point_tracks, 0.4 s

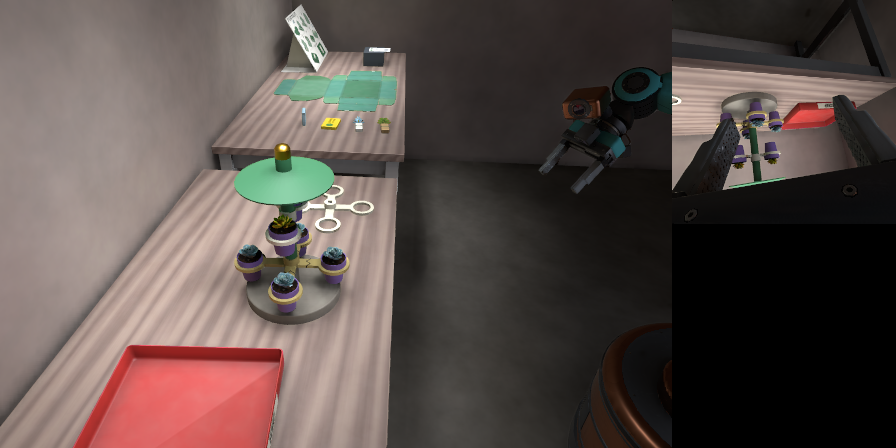R 484 -100 1002, -63 76 16, 42 51 -75, 78. Base. Camera 747, -1 -83 -56
0: (599.8, 132.3, 0.983)
1: (542.6, 167.1, 1.039)
2: (578.3, 186.7, 0.965)
base: (0.000, 0.000, 0.000)

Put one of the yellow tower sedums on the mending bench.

0: (610.5, 157.3, 0.961)
1: (549.4, 183.8, 0.982)
2: (591.3, 204.4, 0.911)
